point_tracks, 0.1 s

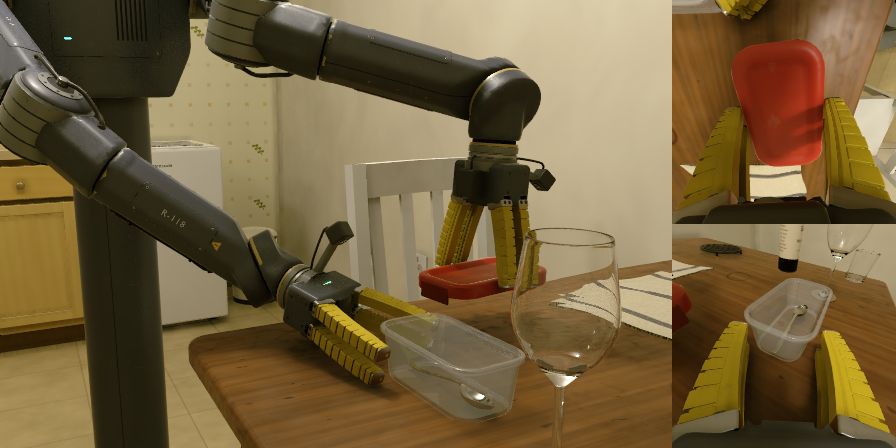R 81 143 736, 76 35 -54, -62 15 -77, 86. L 196 70 876, -6 99 15, -54 -16 82, 93. Camera 308, -1 -98 -19
0: (327.0, 304.6, 0.801)
1: (430.4, 335.8, 0.777)
2: (380.1, 364.1, 0.695)
10: (488.6, 186.6, 0.858)
11: (451.0, 266.1, 0.923)
12: (512.0, 285.0, 0.829)

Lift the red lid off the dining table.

0: (327.0, 304.6, 0.801)
1: (430.8, 335.5, 0.778)
2: (379.8, 364.4, 0.695)
10: (487.3, 175.7, 0.838)
11: (447.4, 260.0, 0.890)
12: (514.8, 274.1, 0.818)
